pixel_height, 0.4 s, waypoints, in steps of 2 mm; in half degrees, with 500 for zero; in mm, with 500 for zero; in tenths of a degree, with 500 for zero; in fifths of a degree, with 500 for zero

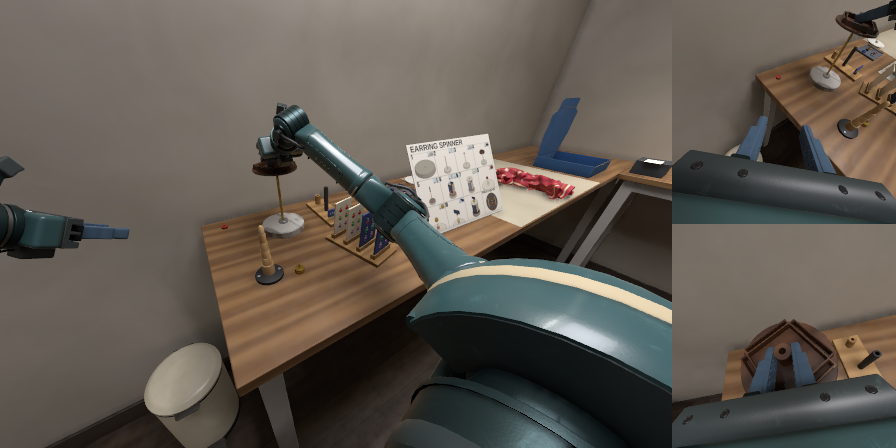R -182 191 681, -42 58 70, 86 0 52, 21. L -438 241 378, 22 57 79, 96 0 -26, 45. Base. Head -45 31. Camera 1282, 0 51 86, 100 0 0

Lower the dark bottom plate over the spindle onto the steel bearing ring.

R279197488499500500479 L109231520 B500500500 E501500
